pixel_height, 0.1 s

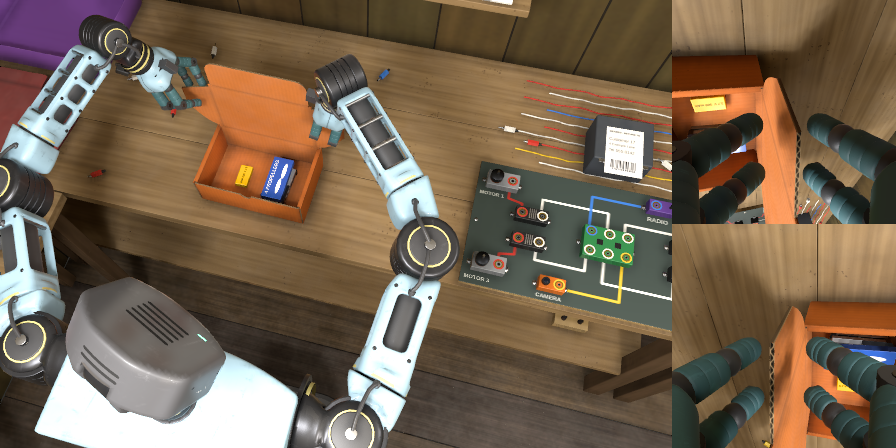R -50 988 656, -12 95 28, -33 23 -92, 27, tips 18 -22 131, 19 22 131, -19 21 131, -19 -22 131. L -334 992 738, 43 89 12, 19 -22 96, 27, tips 19 22 131, 19 -21 130, -19 -21 130, -19 21 130. Base. Camera 1181, -4 91 40, 100 4 0

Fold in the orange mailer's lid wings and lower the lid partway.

R329122191t500500500i500501500m500500500r500500500 L191092187500500500502t500500501i500499501m500499501r500501501 B500500500
